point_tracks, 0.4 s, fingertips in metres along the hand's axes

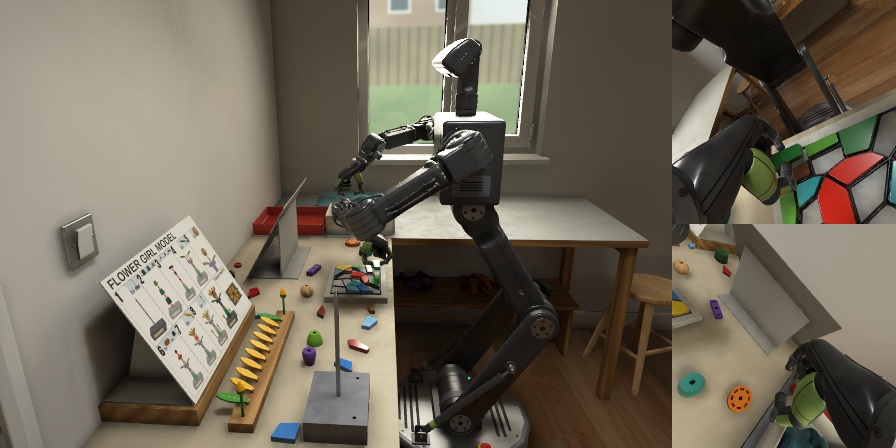R 52 -106 1836, 2 95 31, -98 8 -20, 21, tips 16 21 107, 17 72 108, 6 43 74, -10 40 66, -22 39 60. L 135 140 1583, 3 95 31, -100 5 -7, 9, tips 18 -30 107, 18 -63 108, 7 -45 63, -10 -42 56, -22 -41 51. Base. Camera 1438, -2 -95 -31
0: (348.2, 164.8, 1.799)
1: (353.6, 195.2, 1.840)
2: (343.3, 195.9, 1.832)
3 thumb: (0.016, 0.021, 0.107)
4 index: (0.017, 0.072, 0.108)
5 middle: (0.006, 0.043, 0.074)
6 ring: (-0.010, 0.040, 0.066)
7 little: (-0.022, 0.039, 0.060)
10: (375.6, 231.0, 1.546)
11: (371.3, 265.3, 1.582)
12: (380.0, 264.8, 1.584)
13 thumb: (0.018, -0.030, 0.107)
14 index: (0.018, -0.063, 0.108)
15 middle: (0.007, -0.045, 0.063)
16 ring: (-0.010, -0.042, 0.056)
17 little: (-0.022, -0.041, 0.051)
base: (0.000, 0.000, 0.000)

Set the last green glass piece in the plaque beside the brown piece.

0: (348.3, 164.8, 1.799)
1: (353.7, 195.2, 1.841)
2: (343.3, 196.0, 1.832)
3 thumb: (0.017, 0.021, 0.107)
6 ring: (-0.010, 0.040, 0.065)
7 little: (-0.021, 0.039, 0.059)
10: (375.4, 231.3, 1.548)
11: (372.4, 265.6, 1.584)
12: (378.4, 265.2, 1.586)
13 thumb: (0.018, -0.034, 0.105)
14 index: (0.019, -0.056, 0.105)
16 ring: (-0.010, -0.043, 0.056)
17 little: (-0.021, -0.041, 0.051)
